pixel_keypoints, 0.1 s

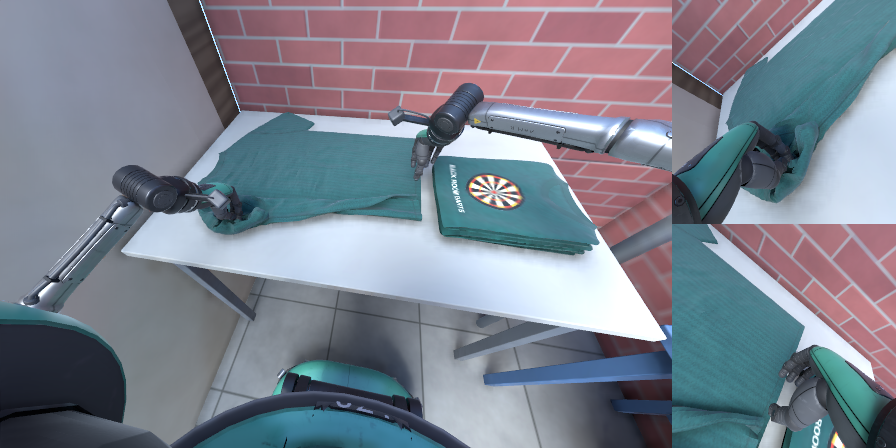R 217 -148 604, 0 66 75, 18 -73 65, 41, tips 15 19 124, 21 74 125, 4 75 125, -13 75 121, -28 77 109. L -256 -11 559, 2 63 78, -17 77 -61, 0, tips 13 -54 118, 23 -55 125, 4 -60 127, -12 -50 122, -28 -51 109. Base. Head 10 45. Camera 1272, -2 -60 -80

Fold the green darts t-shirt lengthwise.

R593351500579428496578407504t500499500m500500500r500500500l500500500 L373435482393497482397488483t507476483i496524488m501518491r500500500l500500500 B500500500
